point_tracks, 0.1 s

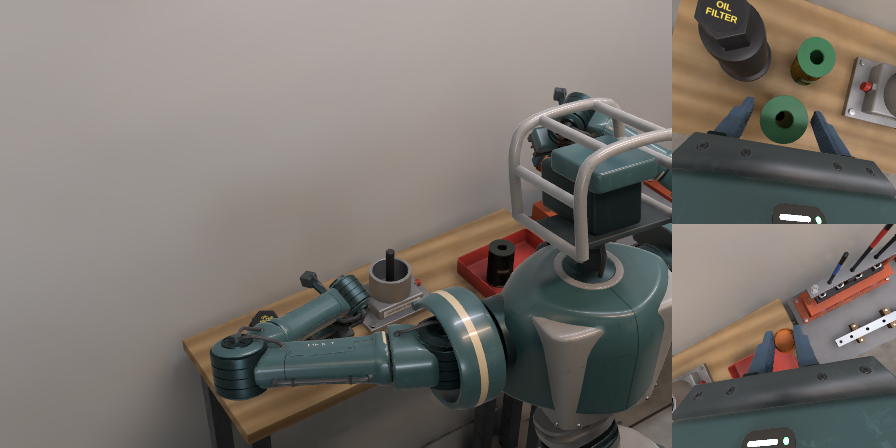R 448 -139 2109, -10 38 92, 97 -18 19, 26. L -25 222 1903, -23 46 86, 84 -35 41, 80. Base. Camera 1404, -3 -79 -61
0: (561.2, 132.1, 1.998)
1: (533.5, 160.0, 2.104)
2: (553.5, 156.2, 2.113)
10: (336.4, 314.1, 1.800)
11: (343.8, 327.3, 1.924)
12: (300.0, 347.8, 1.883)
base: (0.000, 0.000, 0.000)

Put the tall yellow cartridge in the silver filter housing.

0: (561.2, 132.1, 1.998)
1: (539.2, 158.9, 2.107)
2: (547.9, 157.3, 2.110)
10: (336.4, 314.2, 1.800)
11: (337.2, 330.5, 1.917)
12: (306.9, 344.6, 1.889)
